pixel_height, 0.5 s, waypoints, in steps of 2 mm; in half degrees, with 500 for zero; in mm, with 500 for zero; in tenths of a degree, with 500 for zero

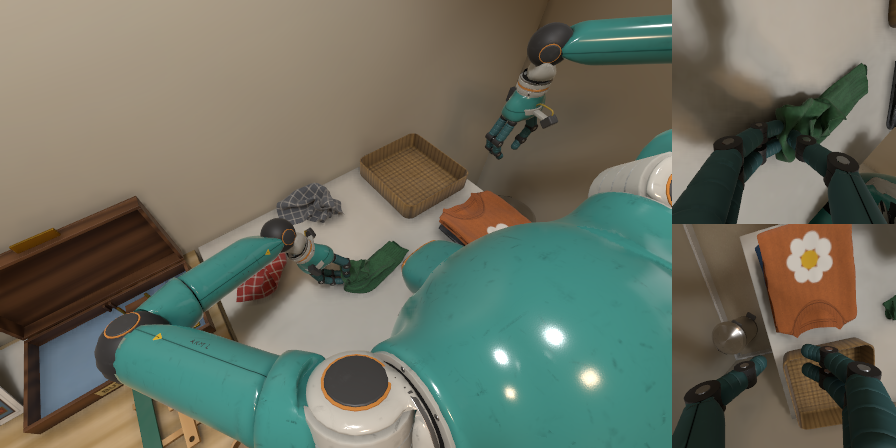R 374 523 614, 1 100 0, -93 1 -37, 37, tips 0 -27 145, 12 27 146, -12 27 146. L -40 718 390, 50 86 6, 86 -50 11, 3, tips 0 11 147, 12 -9 148, -12 -9 148. Base. Camera 1545, -6 79 61, 100 8 0

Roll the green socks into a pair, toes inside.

Rt500500500i500500500m500500500 L341271418498498510497t500484493i500512495m500512495 B500500500
